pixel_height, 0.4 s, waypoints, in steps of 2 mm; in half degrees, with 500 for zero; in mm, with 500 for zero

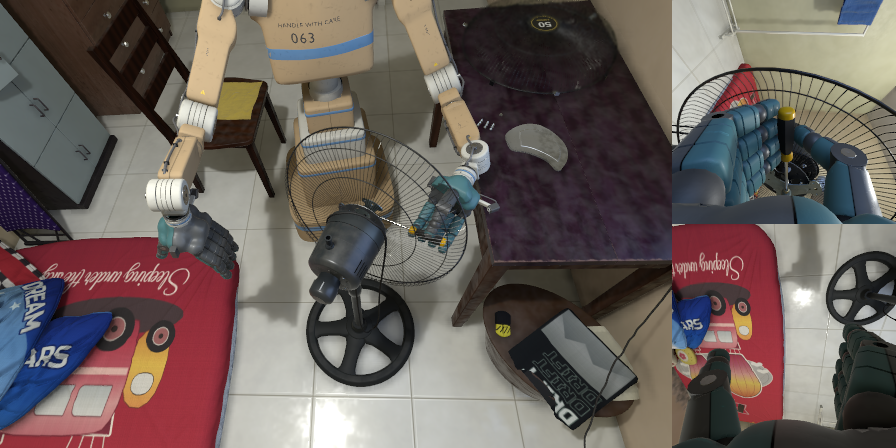R -466 908 462, -16 98 -6, 98 16 -8, 156, tips 0 -96 181, 43 93 184, 14 93 184, -14 93 184, -43 93 184. L 165 857 472, -55 8 -83, 0 -100 -10, 16, tips 0 26 180, 43 -16 183, 14 -16 183, -14 -16 183, -43 -16 183. Camera 1695, -8 86 51, 100 9 0

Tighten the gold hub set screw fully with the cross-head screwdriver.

R195255393 L429233418488500506485t500474489i500511496m500512495r500512495l500512495
